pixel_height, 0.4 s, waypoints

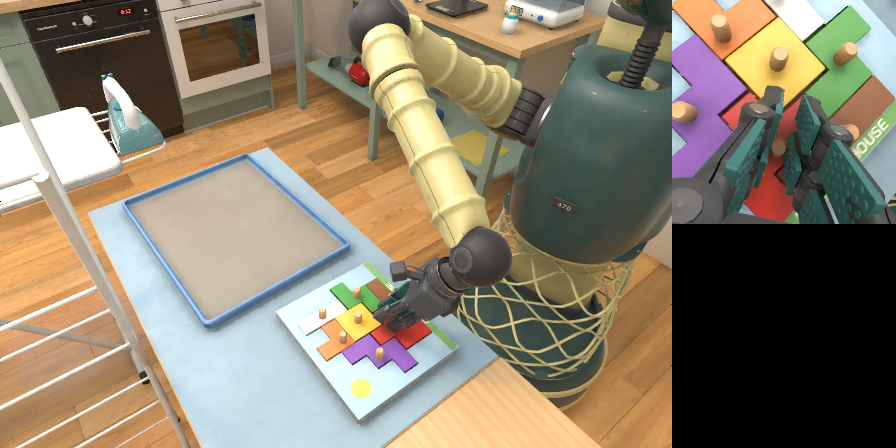R 103 682 507, -47 86 20, 38 0 92, 13. Base. Camera 732, 0 67 74, 100 0 0

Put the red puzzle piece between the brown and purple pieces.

R390314050501499501512 B500500500
